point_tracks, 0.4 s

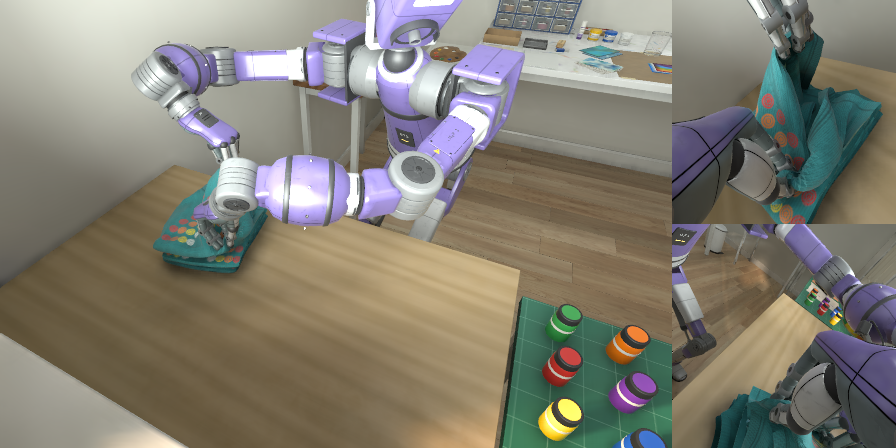R -234 -126 832, 6 75 66, 92 22 -33, 0, tips 14 33 124, 21 48 125, 5 49 127, -13 48 122. L -229 30 792, 1 73 68, 80 40 -44, 0, tips 12 -37 125, 22 -51 126, 2 -50 125, -13 -47 121. Base. Camera 1404, -1 -74 -67
0: (214.8, 115.4, 0.753)
1: (225.5, 165.3, 0.836)
2: (233.1, 166.8, 0.829)
3: (0.014, 0.033, 0.124)
4: (0.021, 0.048, 0.125)
5: (0.005, 0.049, 0.127)
6: (-0.013, 0.048, 0.122)
10: (213.6, 192.4, 0.710)
11: (229.7, 239.3, 0.787)
12: (223.3, 235.3, 0.796)
13: (0.012, -0.037, 0.125)
14: (0.022, -0.051, 0.126)
15: (0.002, -0.050, 0.125)
16: (-0.013, -0.047, 0.121)
base: (0.000, 0.000, 0.000)

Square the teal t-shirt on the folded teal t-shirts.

0: (218.6, 117.3, 0.752)
1: (228.1, 167.1, 0.834)
2: (235.6, 168.8, 0.828)
3: (0.020, 0.069, 0.108)
4: (0.018, 0.029, 0.115)
5: (0.005, 0.037, 0.120)
10: (211.2, 192.7, 0.701)
11: (227.5, 240.5, 0.777)
12: (221.3, 236.3, 0.786)
13: (0.020, -0.074, 0.107)
14: (0.019, -0.029, 0.115)
15: (0.005, -0.040, 0.120)
